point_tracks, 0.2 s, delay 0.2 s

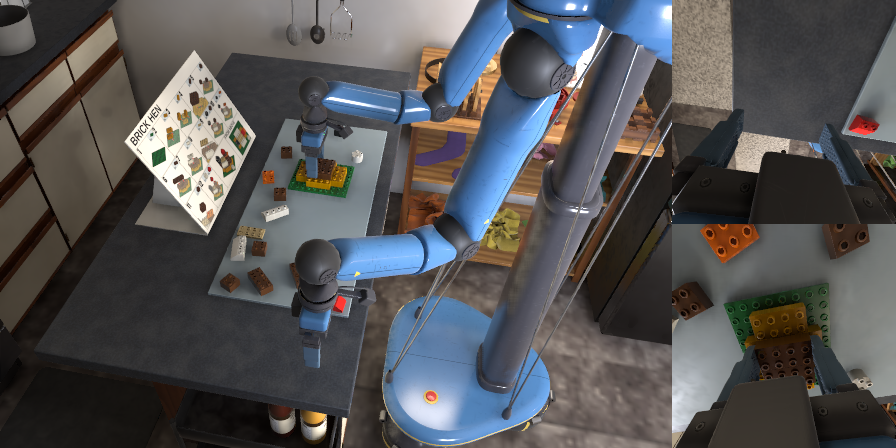R -56 -160 1498, -1 71 70, 21 -69 70, 62. L -34 220 1070, -2 71 71, 19 -69 70, 94. Base. Camera 1910, 2 -71 -71
0: (313.6, 126.8, 1.413)
1: (310.7, 173.3, 1.469)
2: (317.9, 154.6, 1.527)
10: (316.9, 299.0, 0.985)
11: (323.1, 313.3, 1.110)
12: (310.7, 362.7, 1.030)
base: (0.000, 0.000, 0.000)

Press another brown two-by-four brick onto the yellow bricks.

0: (313.6, 126.7, 1.413)
1: (310.0, 175.0, 1.464)
2: (318.5, 152.9, 1.532)
10: (317.2, 299.1, 0.985)
11: (323.3, 313.3, 1.110)
12: (310.9, 362.8, 1.030)
